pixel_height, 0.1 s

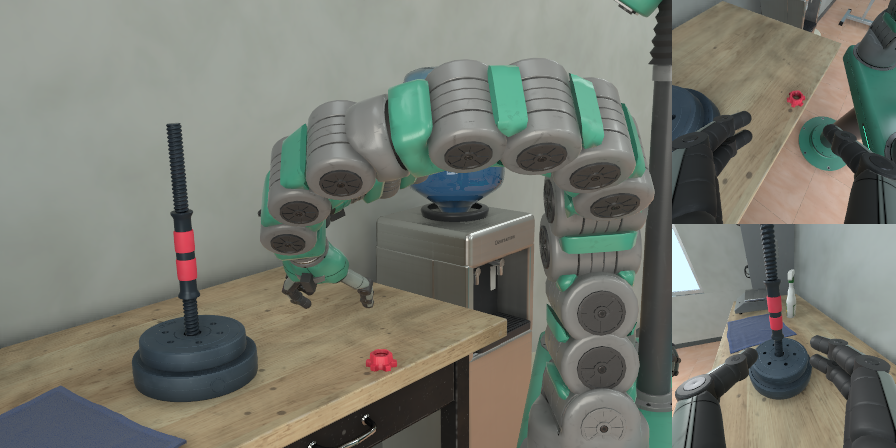R -119 306 1315, -84 26 -47, -49 -1 87, 57, tips 0 -38 145, 12 37 147, -12 37 147. L -19 378 1090, 20 71 68, 95 2 -31, 79, tips 0 53 146, 12 -44 147, -12 -44 147. Camera 553, -1 23 97, 100 4 0

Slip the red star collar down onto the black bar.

R295207261503492495501t500500500i500500500m500500500 L342303154507516502489t500491500i500505500m500505500
